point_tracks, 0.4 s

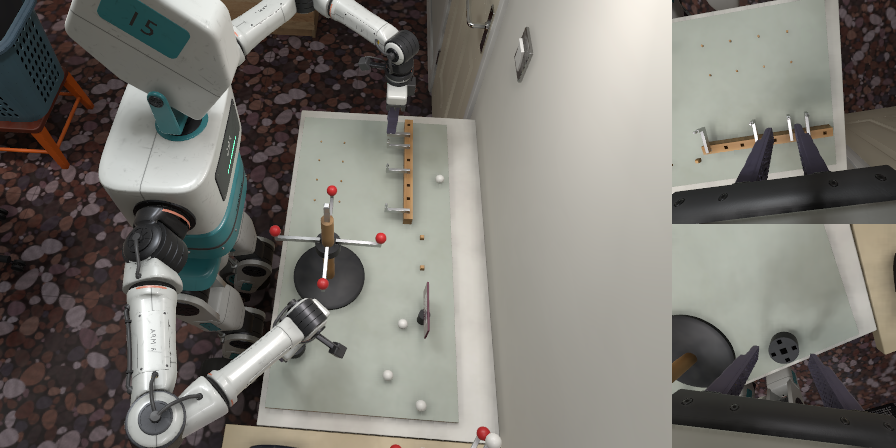R -95 269 1180, -16 37 92, -66 65 -37, 84. L 152 -275 1397, 0 49 87, 8 -87 49, 36. Base. Camera 1235, 0 -50 -87
0: (298.4, 331.0, 1.070)
1: (308.9, 323.6, 1.199)
2: (277.8, 357.0, 1.161)
10: (395.1, 90.2, 1.293)
11: (391.1, 114.0, 1.411)
12: (390.5, 129.8, 1.384)
base: (0.000, 0.000, 0.000)

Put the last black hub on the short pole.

0: (298.5, 331.7, 1.075)
1: (309.0, 324.2, 1.204)
2: (278.1, 357.5, 1.166)
